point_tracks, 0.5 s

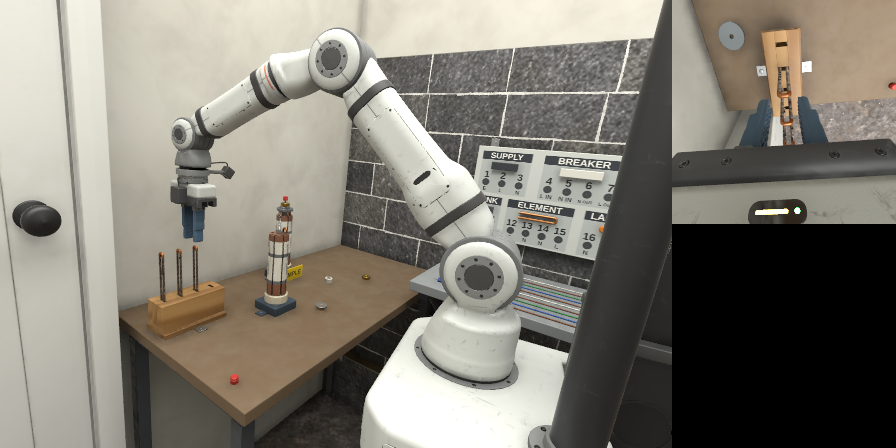R -329 25 816, -8 97 21, 80 19 -57, 29. Base. Camera 450, 9 -97 -23
0: (192.1, 181.8, 0.790)
1: (186.3, 231.6, 0.830)
2: (198.3, 236.1, 0.802)
base: (0.000, 0.000, 0.000)

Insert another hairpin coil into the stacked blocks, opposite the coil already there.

0: (192.8, 193.0, 0.795)
1: (187.2, 241.8, 0.835)
2: (199.2, 246.7, 0.808)
